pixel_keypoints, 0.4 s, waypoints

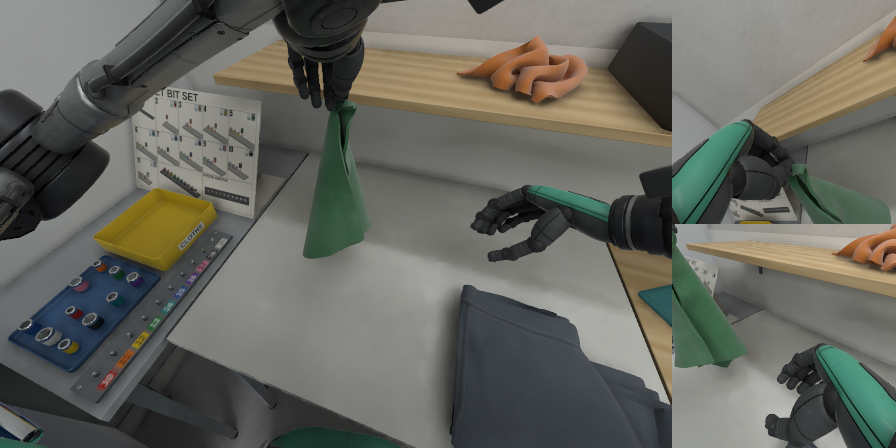R 229 22 405, -57 55 62, -3 -76 65, 40, tips 15 19 124, 21 74 126, 4 74 125, -12 75 122, -27 77 109. L 3 -157 346, 0 38 92, 3 92 -38, 0, tips 19 -55 118, 21 -62 128, 5 -43 120, -13 -47 121, -27 -49 109. Base. Head 8 42. Camera 1336, -1 -68 -73

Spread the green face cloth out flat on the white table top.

R742438491661543487645492496t500500500i500500500m500500500r500500500l500499500 L503143497502318497501302497t501480487i498529487m500500500r500500500l500500500 B500500500 E499500
